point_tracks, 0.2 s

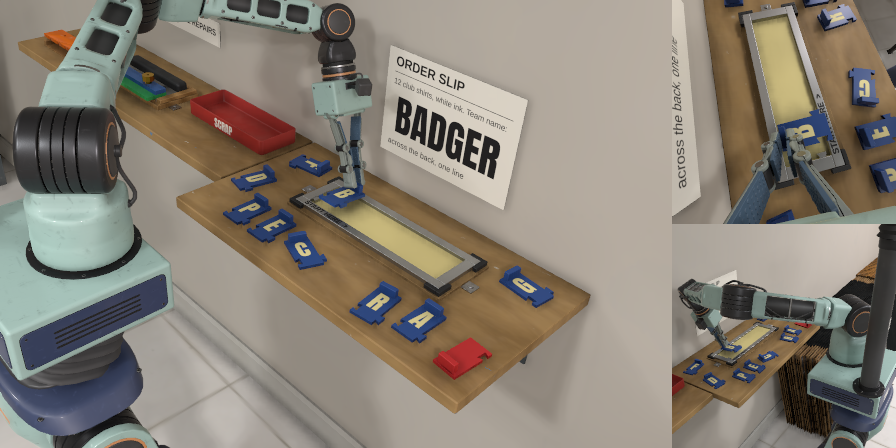R 33 -90 1370, 14 96 24, -71 27 -65, 9. Base. Camera 752, 6 -83 -56
0: (343.7, 111.7, 1.341)
1: (357.8, 173.6, 1.380)
2: (347.3, 177.0, 1.361)
base: (0.000, 0.000, 0.000)

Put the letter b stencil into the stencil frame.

0: (342.2, 112.3, 1.346)
1: (354.5, 174.5, 1.381)
2: (347.2, 176.9, 1.368)
